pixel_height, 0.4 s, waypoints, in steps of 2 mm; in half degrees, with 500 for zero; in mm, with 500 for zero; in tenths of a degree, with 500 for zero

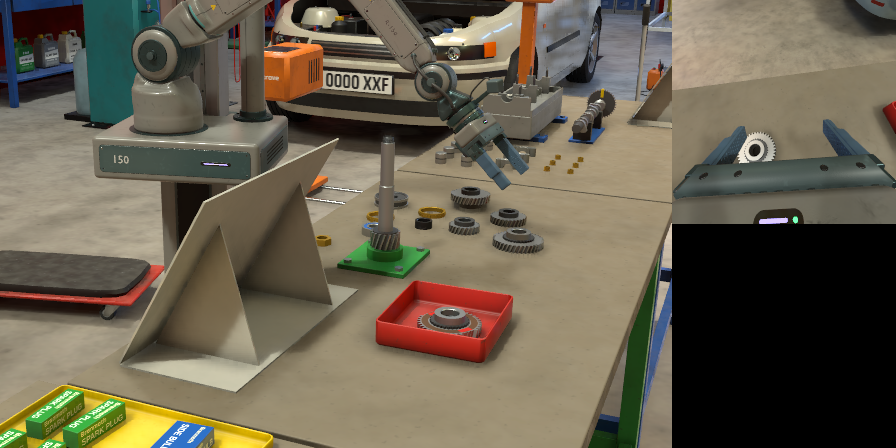R 333 454 1744, 64 71 -30, -44 1 -90, 110. Base. Camera 1420, 0 30 95, 100 -1 0

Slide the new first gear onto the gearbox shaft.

R520190457500483500500 B500500500
